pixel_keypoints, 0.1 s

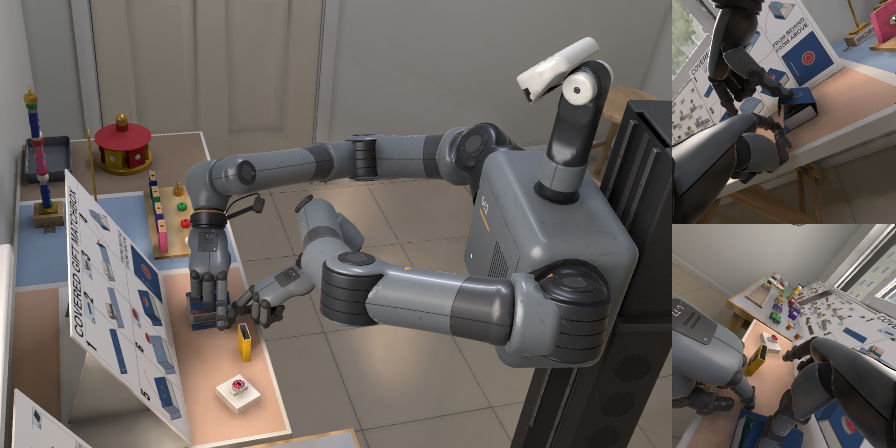R -213 144 1428, -7 90 43, 8 44 -90, 76, tips 16 -18 119, 29 105 124, 6 44 75, -13 40 67. L -140 187 1502, -28 84 46, 81 -5 58, 0, tips 35 -77 95, 30 -110 120, 6 -40 65, -13 -38 59. Base. Camera 1781, 8 -81 -58

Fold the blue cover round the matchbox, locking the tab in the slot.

R380534499381604497378644500t501501500i500499500m500500501r500501500 L439571500429648501420650501t500500500i500503501m500500500r500500501 B500500500
